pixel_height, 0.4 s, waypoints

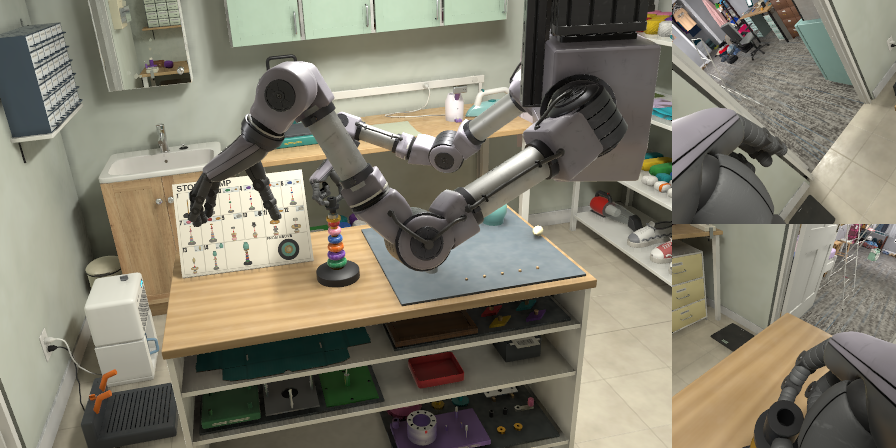R -64 661 1625, 20 93 -32, -91 5 -41, 10, tips 14 27 108, 22 62 110, 5 44 67, -11 40 59, -27 38 54. L -183 366 892, 0 100 0, 98 0 -18, 96, tips 15 12 123, 26 -105 124, 5 -106 125, -16 -106 122, -40 -102 103. Base. Camera 901, -3 41 91, 100 8 0

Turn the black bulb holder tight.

R331204239500573500490t504520492i499481489m500501496r500501498l500502497 L239212535500500500500 B500500500
